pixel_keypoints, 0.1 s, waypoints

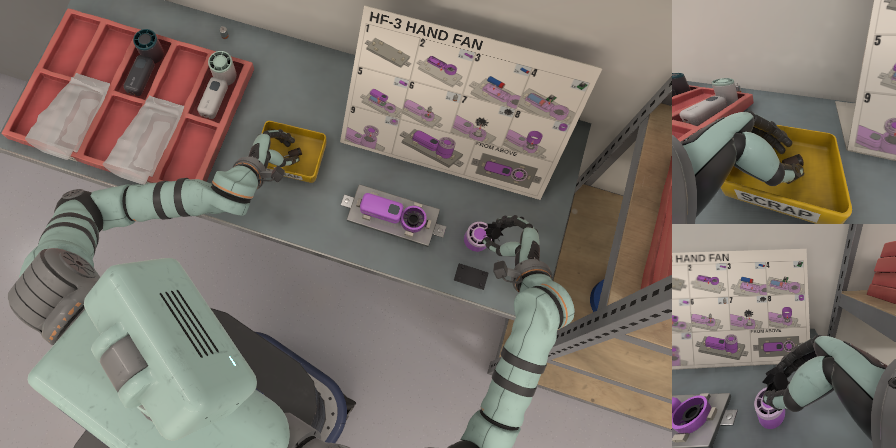R 290 14 1204, -54 -24 81, 65 -73 22, 30, tips 12 16 105, 17 59 105, 4 59 105. L -90 -150 1341, 69 -1 73, 32 90 -29, 27, tips 13 -19 105, 18 -59 106, 3 -59 105. Base. Camera 1263, -2 -30 -95

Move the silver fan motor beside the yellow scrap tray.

R710536500652521501664499499t501514497i499491498m500495499 L409362469456394476449359477t500501500i500500500m500500500 B500500499
